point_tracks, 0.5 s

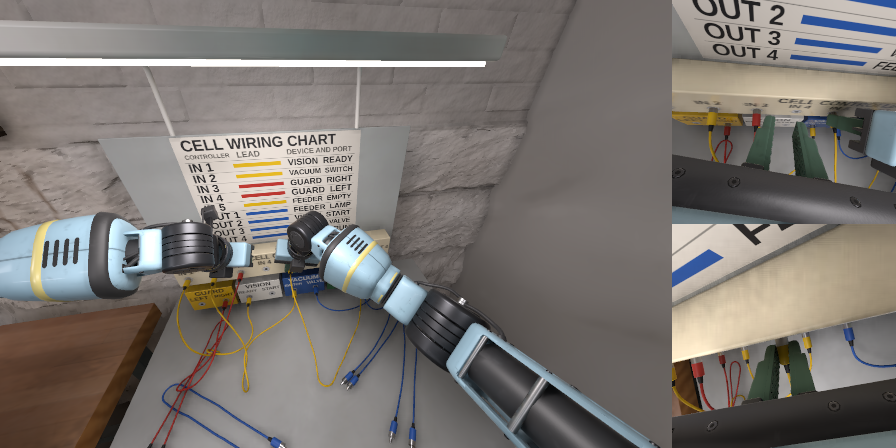R -130 127 651, -34 54 77, 94 15 31, 12. L -233 88 557, 0 24 97, 100 -1 0, 21. Base. Head 0 34. Camera 642, 0 -83 -56
0: (299.0, 248.0, 0.558)
1: (284.5, 266.1, 0.646)
2: (295.6, 267.1, 0.655)
10: (216.3, 253.4, 0.440)
11: (249.5, 258.5, 0.557)
12: (232.9, 258.7, 0.557)
base: (0.000, 0.000, 0.000)
head: (0.000, 0.600)

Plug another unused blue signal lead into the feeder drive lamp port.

0: (309.2, 252.9, 0.526)
1: (288.9, 272.6, 0.607)
2: (305.4, 272.8, 0.625)
10: (216.6, 253.1, 0.442)
11: (249.6, 258.3, 0.559)
12: (233.0, 258.5, 0.559)
